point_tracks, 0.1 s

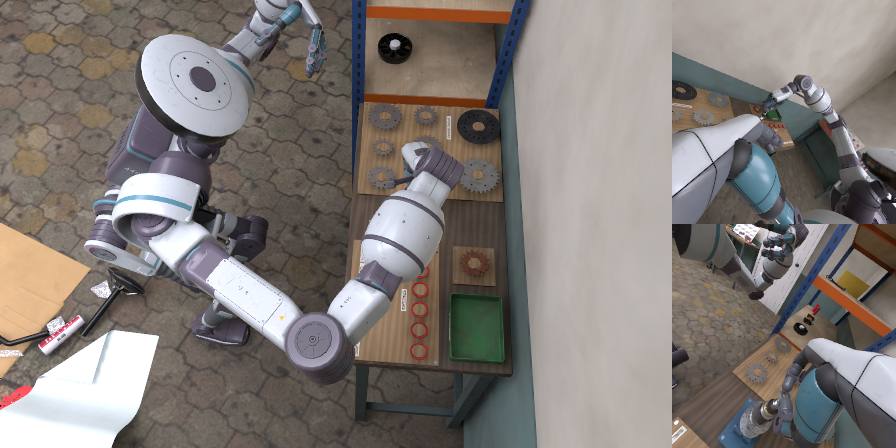R 188 -105 1586, 2 48 88, -9 -87 48, 3, tips 24 42 133, 28 73 135, 9 56 79. L -124 -422 1587, -51 85 -9, -86 -51 7, 119, tips 21 14 152, 30 -130 154, 6 -130 154. Base. Camera 2341, -2 -48 -88
0: (415.1, 153.0, 1.481)
1: (411.4, 184.6, 1.581)
2: (410.0, 177.0, 1.591)
3: (0.024, 0.042, 0.133)
4: (0.028, 0.073, 0.135)
5: (0.009, 0.056, 0.079)
10: (310.0, 13.3, 1.598)
11: (261.3, 39.6, 1.592)
12: (309.1, 66.8, 1.582)
13: (0.021, 0.014, 0.152)
14: (0.030, -0.130, 0.154)
15: (0.006, -0.130, 0.154)
base: (0.000, 0.000, 0.000)

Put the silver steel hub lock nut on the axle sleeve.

0: (415.3, 154.0, 1.483)
1: (411.6, 185.1, 1.583)
2: (410.4, 178.3, 1.593)
3: (0.025, 0.049, 0.130)
4: (0.029, 0.065, 0.132)
5: (0.009, 0.056, 0.078)
10: (310.0, 13.4, 1.598)
11: (261.3, 39.7, 1.592)
12: (309.1, 66.9, 1.582)
13: (0.021, 0.013, 0.152)
